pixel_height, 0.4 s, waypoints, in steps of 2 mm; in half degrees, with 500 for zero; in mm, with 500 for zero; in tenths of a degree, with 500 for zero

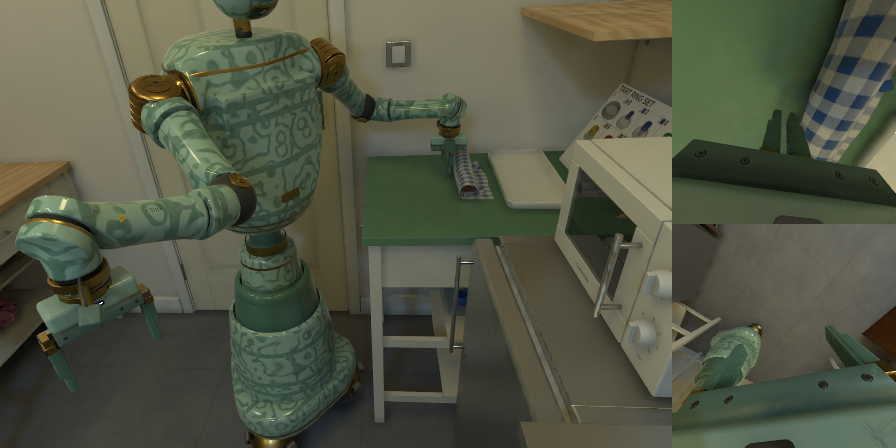R -348 461 455, 0 100 0, -70 0 -72, 110. L 331 618 1385, -2 100 0, 99 2 -12, 9. Base. Camera 1478, -3 50 86, 100 7 0

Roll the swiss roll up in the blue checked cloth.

R114354508500500500500 L457164436500500499501 B500500500
